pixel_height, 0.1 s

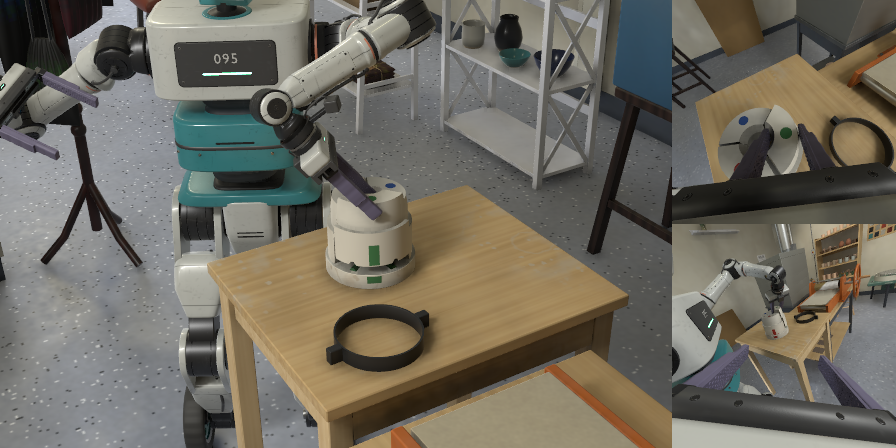R -536 739 1697, 89 34 -30, -43 41 -81, 128. L 32 833 1521, 65 76 3, 6 -1 -100, 52. Base. Camera 998, -2 50 87, 100 4 0

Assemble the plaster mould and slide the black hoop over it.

R071125260 L370205156500500500490 B500500500
